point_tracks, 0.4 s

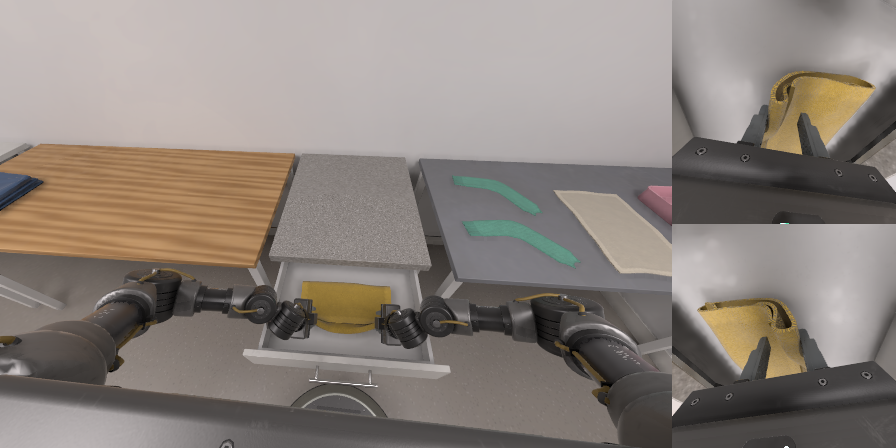R 149 333 765, -17 33 93, -6 94 -34, 41. L -85 321 776, 21 34 91, 6 -94 34, 40. Base. Head 5 48. Camera 828, 0 -67 -74
0: (392.9, 323.6, 0.654)
1: (378.6, 310.9, 0.775)
2: (378.7, 330.2, 0.755)
10: (297.9, 317.2, 0.666)
11: (311.4, 306.5, 0.786)
12: (309.7, 325.3, 0.766)
base: (0.000, 0.000, 0.000)
head: (0.088, 0.838)

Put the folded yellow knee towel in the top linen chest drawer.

0: (389.2, 315.9, 0.657)
1: (378.0, 310.4, 0.779)
2: (379.0, 334.5, 0.738)
10: (302.1, 310.3, 0.669)
11: (311.7, 306.1, 0.789)
12: (309.0, 329.6, 0.749)
head: (0.091, 0.837)
